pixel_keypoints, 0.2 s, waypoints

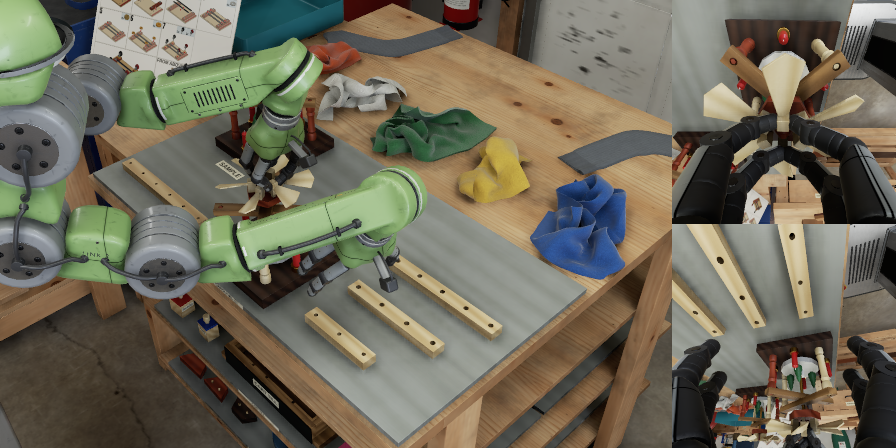R 19 65 1265, -21 39 90, -88 32 -35, 124, tips 19 -70 147, 18 70 147, -18 70 146, -18 -70 146. L -119 -83 1368, -21 57 79, -75 42 -50, 5, tips 18 9 145, 18 -12 146, -18 -4 146, -18 5 145. Base. Camera 1885, -2 -77 -64

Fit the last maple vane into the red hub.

R529518500550536501470583499t500500500i500500500m500500500r500500500 L441364504426435504435429502t500476486i500535478m500534475r500466476 B500500500
